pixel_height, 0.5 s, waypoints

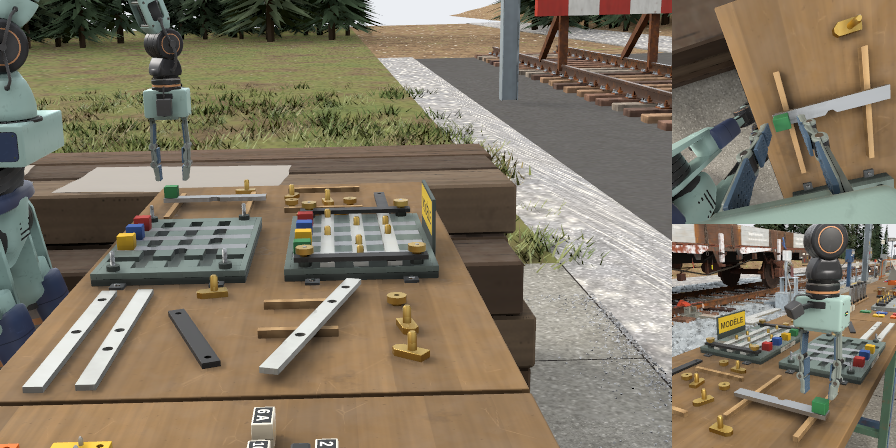R -377 357 2016, 0 100 -1, 100 0 0, 48. Base. Camera 439, -1 24 97, 100 2 0

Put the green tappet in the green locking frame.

R170184050500500500500 B500500500
